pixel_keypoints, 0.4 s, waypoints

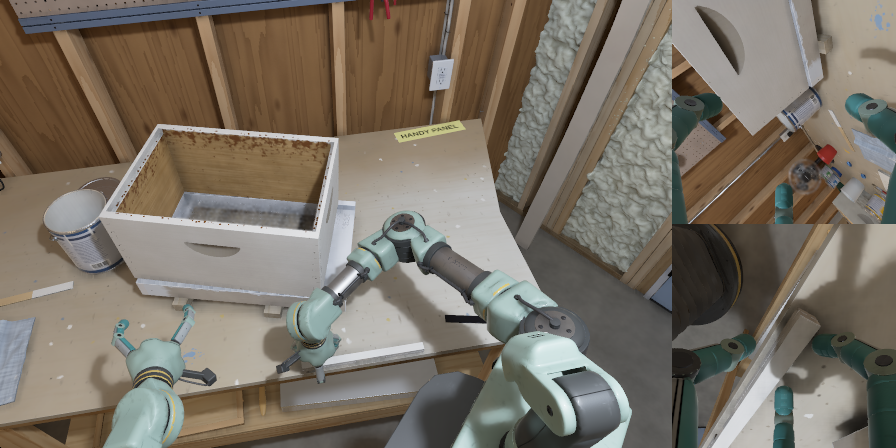R -42 335 1112, 6 59 81, -16 -79 59, 55, tips 0 -35 147, 31 18 147, -31 18 147. L -331 205 856, -28 -30 91, 12 93 34, 113, tips 0 64 146, 56 -32 146, -56 -32 146. Camera 1080, -3 -66 -75

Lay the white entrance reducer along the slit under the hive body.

R478676504484722507481685501t500511500i491495500m509495500 L320716500334702498316617501t500500500i500500500m499500500
